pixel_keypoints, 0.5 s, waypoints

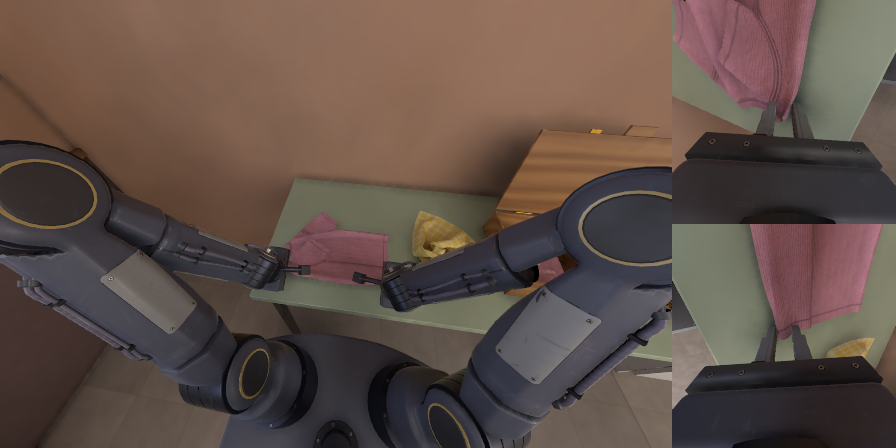R 149 172 664, 7 19 98, 13 -98 18, 22. L -152 138 690, 7 20 98, -13 97 -19, 22. Base. Camera 651, 0 -62 -79

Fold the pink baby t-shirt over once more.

R559584471549598470551571477 L435560472447575473449554477 B500500500
